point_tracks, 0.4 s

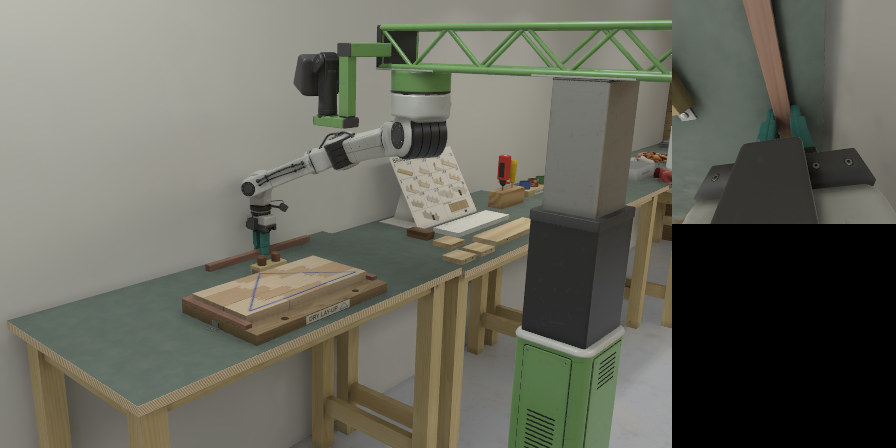R -243 85 2202, -1 97 26, -75 -18 64, 20. Base. Camera 677, 1 -97 -26
0: (259.8, 213.4, 2.171)
1: (264.7, 250.3, 2.189)
2: (256.3, 247.8, 2.215)
base: (0.000, 0.000, 0.000)

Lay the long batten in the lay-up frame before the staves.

0: (259.6, 202.9, 2.163)
1: (262.3, 239.5, 2.188)
2: (258.2, 238.3, 2.200)
base: (0.000, 0.000, 0.001)
